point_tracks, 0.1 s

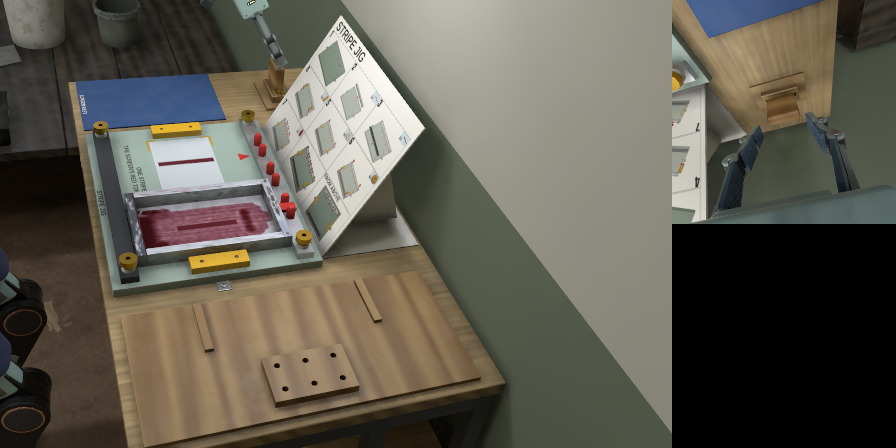R -138 -387 1748, 33 63 70, -32 -63 71, 76. Base. Camera 943, 12 -77 -63
0: (250.9, 4.5, 1.663)
1: (278.8, 59.2, 1.714)
2: (267.3, 39.0, 1.782)
base: (0.000, 0.000, 0.000)

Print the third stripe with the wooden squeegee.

0: (250.6, 6.9, 1.666)
1: (278.7, 61.3, 1.717)
2: (267.2, 41.0, 1.785)
